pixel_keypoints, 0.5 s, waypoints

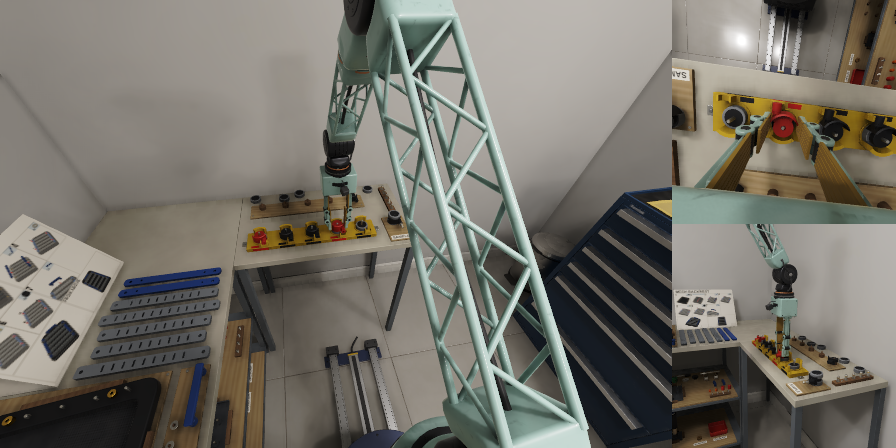R 7 -7 1053, 0 74 68, -99 11 -12, 51. Base. Camera 780, 0 -74 -68

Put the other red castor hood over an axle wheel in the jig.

R501463507507497506494500507
